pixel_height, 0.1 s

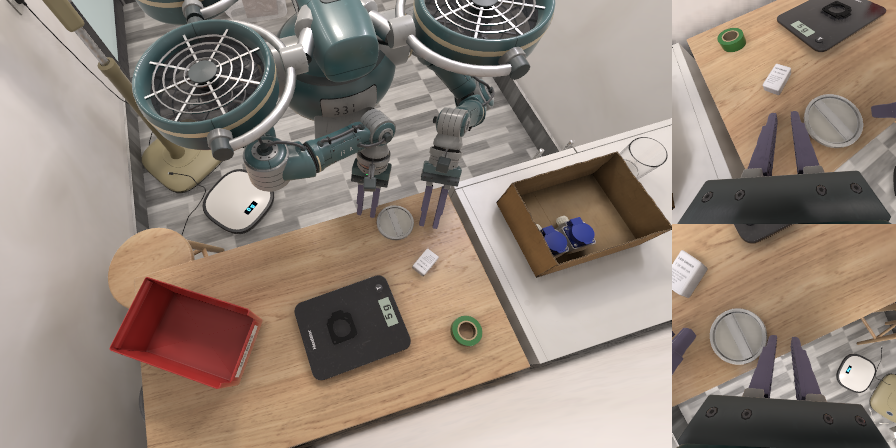R 29 807 370, -8 93 -35, -97 0 23, 20. L 175 806 338, -16 69 -71, -97 0 23, 20. Camera 838, -5 92 39, 100 6 0

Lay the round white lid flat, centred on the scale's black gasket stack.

R365210029 L428221029500500500500
